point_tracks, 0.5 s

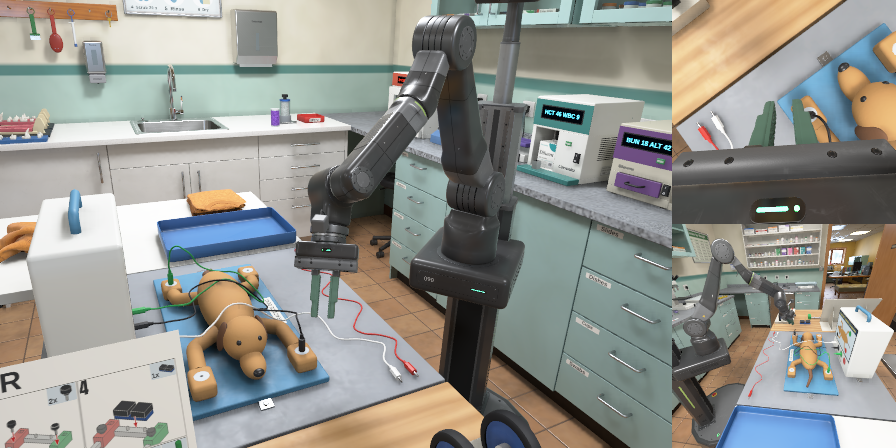R -23 155 861, -8 98 -16, -99 -6 9, 18. Base. Camera 583, 2 -93 -35
0: (327.3, 243.2, 0.880)
1: (332.6, 311.0, 0.859)
2: (311.3, 309.2, 0.863)
base: (0.000, 0.000, 0.000)

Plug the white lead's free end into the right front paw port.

0: (370.7, 269.7, 0.896)
1: (387.9, 334.6, 0.883)
2: (368.0, 337.1, 0.874)
